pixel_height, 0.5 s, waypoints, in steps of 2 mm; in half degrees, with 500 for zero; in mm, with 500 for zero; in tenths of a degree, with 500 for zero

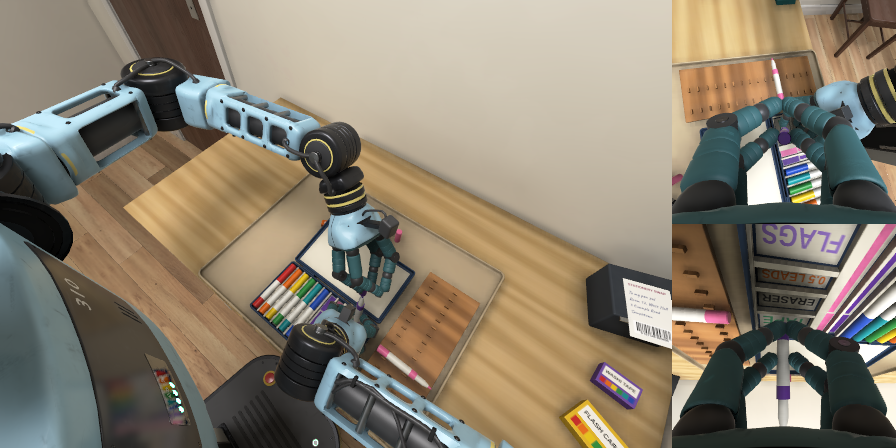R 11 597 174, 26 86 44, -86 0 51, 0, tips 19 -5 131, 19 8 131, -19 12 131, -19 -14 131. L 43 475 202, 27 77 -57, -78 -17 -60, 0, tips 19 4 131, 19 -9 130, -19 -12 131, -19 14 131. Base. Camera 1431, -3 83 56, 100 3 0

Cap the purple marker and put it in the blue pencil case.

R351324414500500500501t500502499i500496498m500494498r500506498 L369295460500500500501t500497499i500504499m500505498r500494498 B500500500
